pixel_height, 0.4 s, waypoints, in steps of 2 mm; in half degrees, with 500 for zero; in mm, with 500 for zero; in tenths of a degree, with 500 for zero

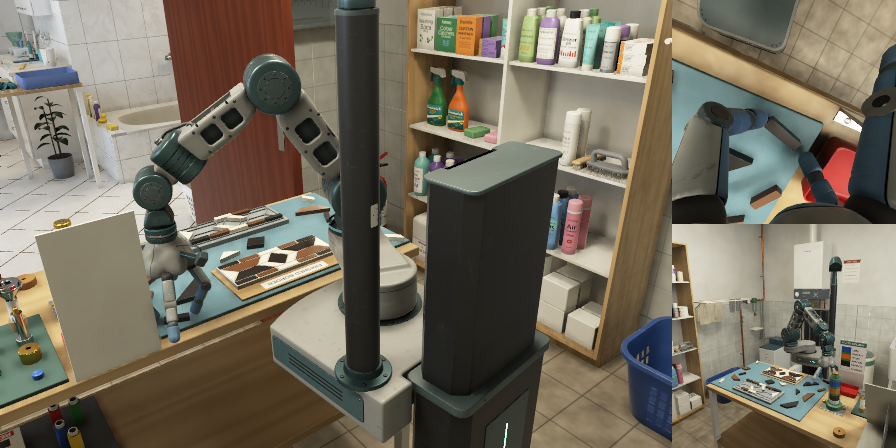R -347 623 964, 1 100 -3, -96 0 -27, 58, tips 0 -39 158, 124 0 138, 0 39 158, -124 0 138. Base. Camera 1510, -1 42 91, 100 3 0

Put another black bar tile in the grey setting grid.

R174312439500500500475t500506500i500500500m500491499r501500501 B500500500
